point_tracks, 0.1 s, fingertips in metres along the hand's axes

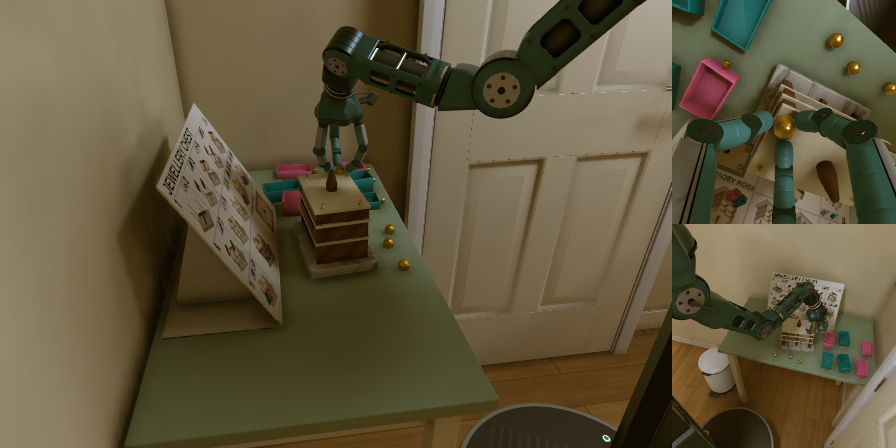R 7 -123 983, 1 87 48, 19 47 -86, 25, tips 0 -21 152, 18 10 152, -18 11 152. Base. Camera 1331, -1 -87 -49
0: (337.8, 105.4, 0.925)
1: (336.4, 159.4, 1.003)
2: (340.6, 167.4, 0.964)
3 thumb: (0.000, -0.021, 0.152)
4 index: (0.018, 0.010, 0.152)
5 middle: (-0.018, 0.011, 0.152)
base: (0.000, 0.000, 0.000)

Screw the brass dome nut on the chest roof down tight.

0: (338.2, 106.8, 0.924)
1: (332.0, 161.4, 0.998)
2: (346.1, 167.8, 0.967)
5 middle: (-0.019, 0.011, 0.152)
